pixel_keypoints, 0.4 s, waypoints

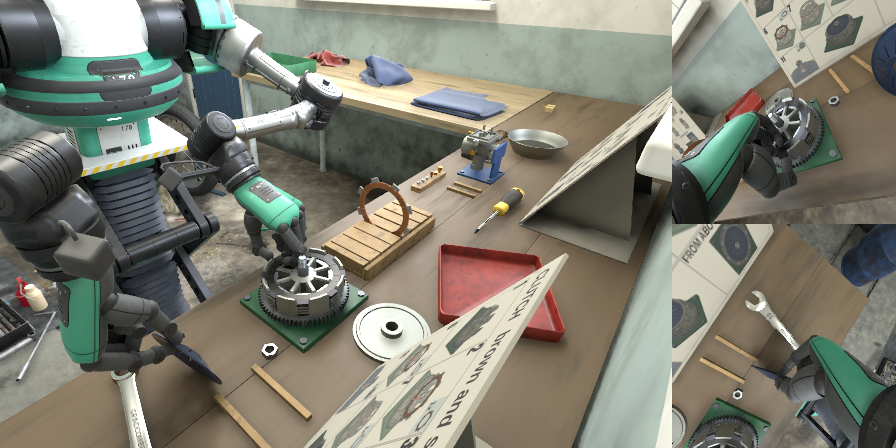R -186 132 435, 50 39 78, -50 86 -10, 0, tips 16 41 123, 17 54 124, 7 45 63, -10 43 56, -22 42 51. L -89 63 621, 9 87 48, -86 -18 49, 10, tips 18 -29 107, 18 -65 108, 6 -44 74, -10 -40 66, -22 -39 60. Base. Camera 436, 0 -84 -54

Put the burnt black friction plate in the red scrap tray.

R223646501341663501331687501t501507498i501494498m500500501r500500500l501499500 L430457500438555498449561503t500495500i501505500m500500500r500500499l500501499 B500500500
